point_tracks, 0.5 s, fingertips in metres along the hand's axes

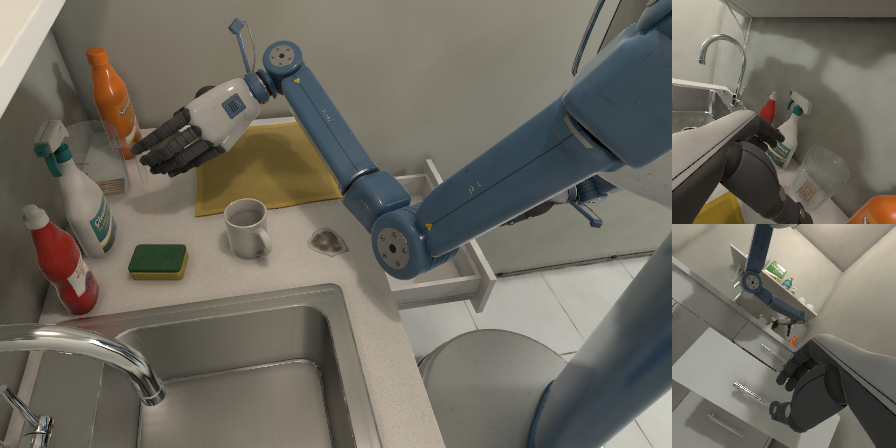R 459 -21 1303, -80 51 31, -57 -50 -66, 30, tips 21 41 177, 30 92 178, 6 92 178, -18 93 173, -39 95 156. L -344 -183 924, -86 26 45, 20 -62 76, 132, tips 22 10 177, 30 -143 178, 6 -144 178, -18 -144 173, -39 -138 150. Camera 989, 3 -70 -71
0: (538.3, 192.9, 1.266)
1: (501.2, 219.9, 1.320)
2: (495.2, 210.8, 1.287)
3 thumb: (0.021, 0.041, 0.177)
4 index: (0.030, 0.092, 0.178)
5 middle: (0.006, 0.092, 0.178)
6 ring: (-0.018, 0.093, 0.173)
7 little: (-0.039, 0.095, 0.156)
10: (206.5, 109.1, 0.870)
11: (179.9, 114.6, 0.981)
12: (142.7, 150.6, 0.866)
13 thumb: (0.022, 0.010, 0.177)
14 index: (0.030, -0.143, 0.178)
15 middle: (0.006, -0.144, 0.178)
16 ring: (-0.018, -0.144, 0.173)
17 little: (-0.039, -0.138, 0.150)

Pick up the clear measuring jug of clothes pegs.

3 thumb: (0.021, 0.040, 0.177)
7 little: (-0.039, 0.095, 0.155)
10: (208.2, 109.4, 0.909)
11: (172.3, 111.1, 1.004)
12: (149.4, 153.4, 0.897)
13 thumb: (0.021, 0.010, 0.176)
17 little: (-0.040, -0.143, 0.148)
